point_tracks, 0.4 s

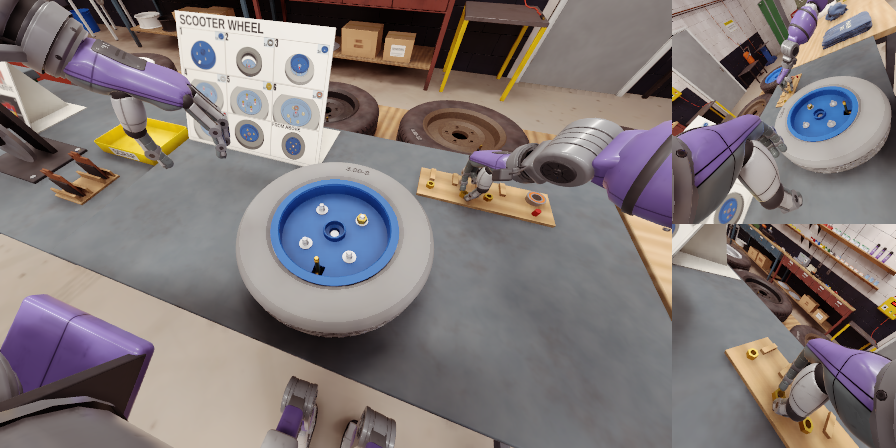R 307 -78 529, 0 54 84, -8 -84 54, 5, tips 15 31 124, 16 59 125, 7 43 73, -10 41 65. L -214 -105 334, 0 58 81, -93 29 -21, 60, tips 15 -9 124, 21 -85 125, 4 -84 125, -12 -85 122. Base. Head 19 55. Camera 409, 0 -58 -81
0: (495.8, 148.1, 0.428)
1: (467.1, 193.8, 0.522)
2: (462.9, 185.8, 0.536)
3: (0.015, 0.031, 0.124)
4: (0.016, 0.059, 0.125)
5: (0.007, 0.043, 0.073)
6: (-0.010, 0.041, 0.065)
10: (132.8, 58.1, 0.237)
11: (162.6, 159.2, 0.326)
12: (219.9, 147.0, 0.343)
13: (0.015, -0.009, 0.124)
14: (0.021, -0.085, 0.125)
15: (0.004, -0.084, 0.125)
16: (-0.012, -0.085, 0.122)
base: (0.000, 0.000, 0.000)
head: (0.333, 0.952)

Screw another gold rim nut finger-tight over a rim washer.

0: (499.2, 143.1, 0.419)
1: (468.9, 189.8, 0.515)
2: (465.5, 183.3, 0.525)
3: (0.016, 0.043, 0.121)
4: (0.018, 0.048, 0.122)
5: (0.007, 0.043, 0.069)
6: (-0.010, 0.041, 0.061)
10: (132.9, 57.8, 0.237)
11: (162.6, 158.9, 0.326)
12: (219.9, 146.7, 0.343)
16: (-0.012, -0.084, 0.122)
